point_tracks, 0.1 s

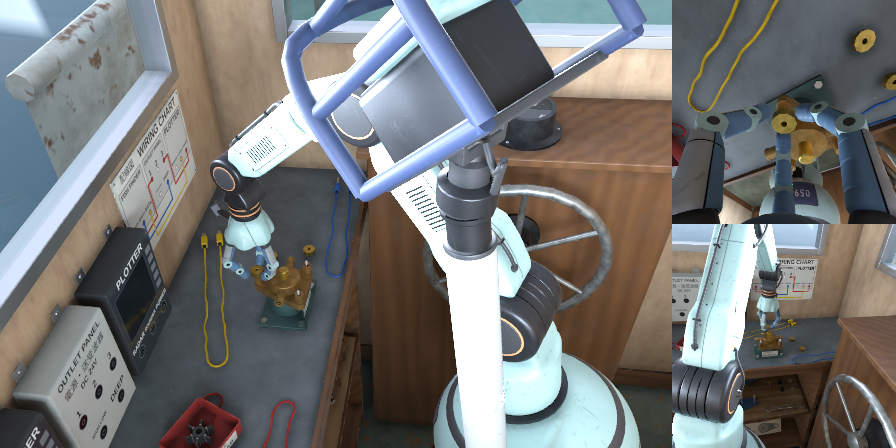R -161 91 1288, 5 76 65, 93 -27 24, 30, tips 0 -24 146, 19 12 146, -20 11 146. Base. Camera 1010, -5 -75 -66
0: (247.1, 223.3, 1.210)
1: (243.6, 271.7, 1.282)
2: (267.3, 264.5, 1.294)
3: (0.000, -0.024, 0.146)
4: (0.019, 0.012, 0.146)
5: (-0.020, 0.011, 0.146)
base: (0.000, 0.000, 0.000)

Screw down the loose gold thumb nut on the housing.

0: (246.9, 223.3, 1.210)
1: (245.4, 275.5, 1.274)
2: (265.3, 260.9, 1.303)
3: (0.000, -0.026, 0.146)
4: (0.022, 0.013, 0.146)
5: (-0.022, 0.013, 0.146)
